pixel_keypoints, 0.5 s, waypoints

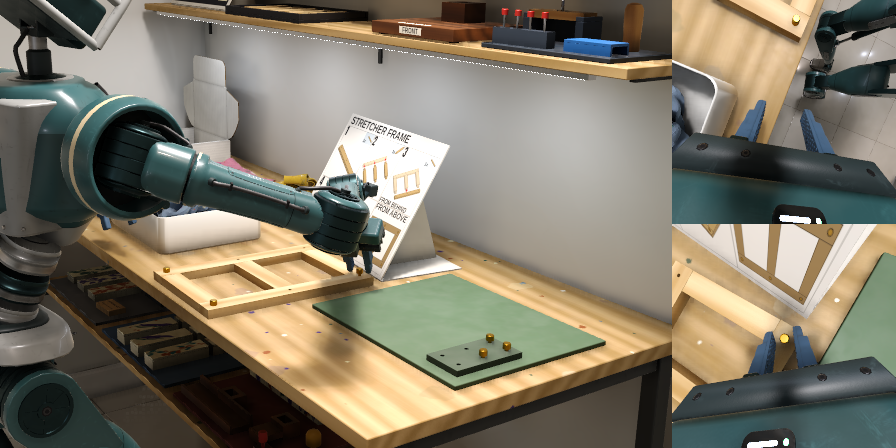R 46 81 1902, 14 66 73, 96 8 -26, 26. L -452 -6 2013, 28 96 -4, -73 18 -66, 50. Base. Camera 1445, 1 -96 -28

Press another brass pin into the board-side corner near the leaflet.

R514486499516547498530548501 L268412500 B500500500
